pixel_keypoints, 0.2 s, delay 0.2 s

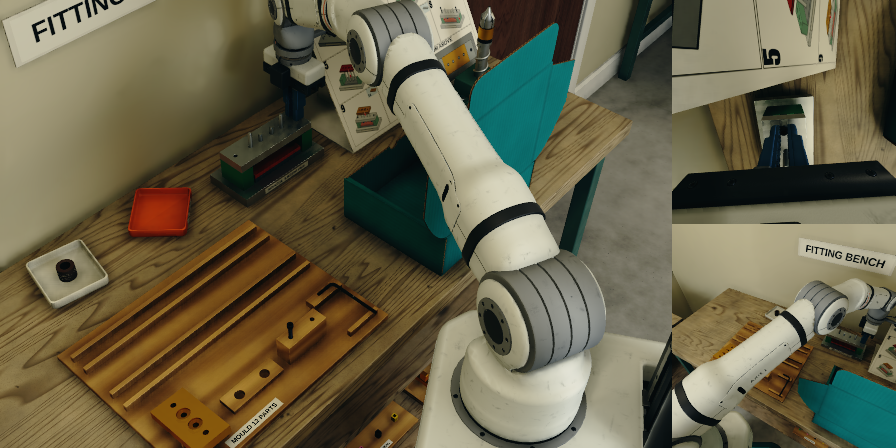R -77 -209 1593, -2 71 70, 73 49 -47, 9. Base. Camera 1913, 0 -71 -70

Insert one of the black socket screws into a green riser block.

R458252501455329500461337502 B500500500
